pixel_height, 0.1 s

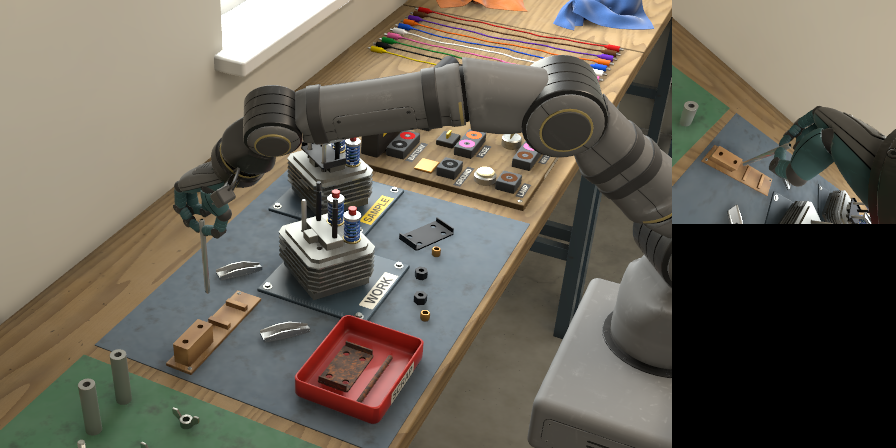R -155 700 1031, 0 100 1, -81 -1 59, 0, tips 15 30 90, 16 45 91, 6 37 55. Base. Camera 887, 1 55 83, 100 -2 0

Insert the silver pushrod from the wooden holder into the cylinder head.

R241196214502517500501t500506498i501494497m500500499 B500500500
